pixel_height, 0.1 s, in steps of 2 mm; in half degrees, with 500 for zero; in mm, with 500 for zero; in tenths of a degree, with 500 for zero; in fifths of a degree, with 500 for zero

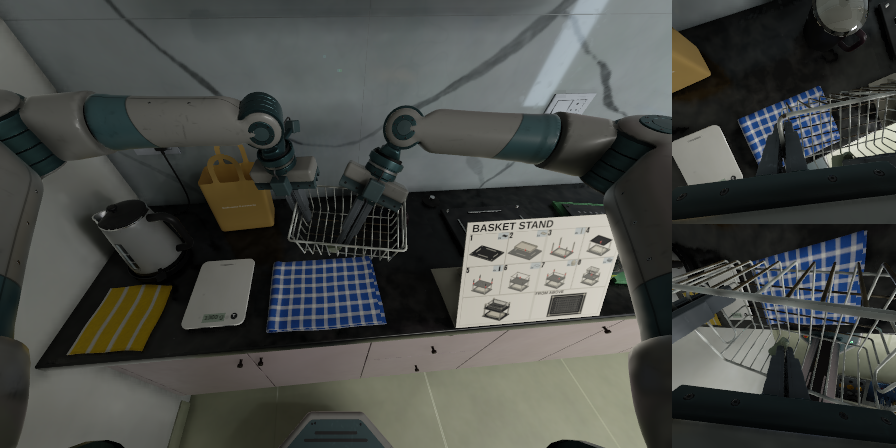R 15 417 345, -42 84 -34, 90 34 -26, 3. L -79 424 438, 17 97 14, 98 -15 -16, 6. Base. Head 0 46. Camera 1532, 0 72 69, 100 0 0

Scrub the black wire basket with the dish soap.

R371245556498491480497 L303214554499501499494 B500500500 E499500
